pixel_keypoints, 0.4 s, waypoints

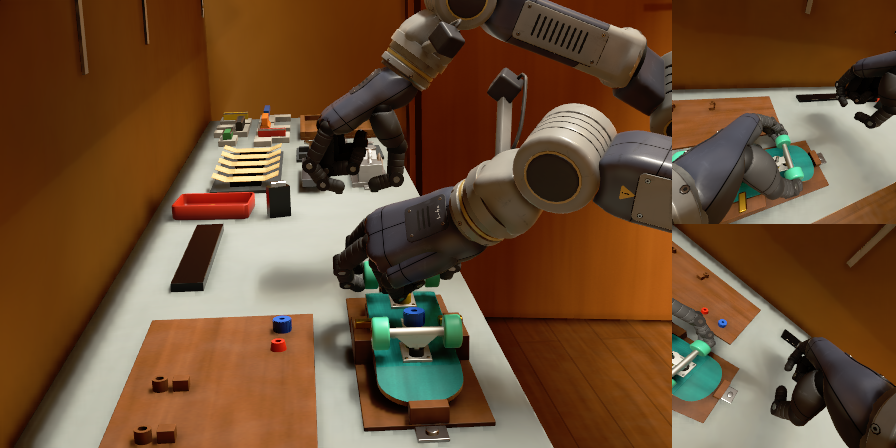R 23 -31 1041, 3 97 25, -100 4 -3, 13, tips 17 27 106, 17 67 107, 7 43 74, -10 40 66, -22 39 59. L 64 45 921, 1 50 86, 100 -4 1, 68, tips 15 -6 124, 24 -89 125, 6 -90 126, -10 -43 56, -22 -42 51. Base. Camera 331, -3 -97 -26

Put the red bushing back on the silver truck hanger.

R517290500537455500502457500t500500500i500500500m500501499r500500500l500500500 L572476501603570501527575501t501488500i500507500m499505500r500500500l500500500 B500500500
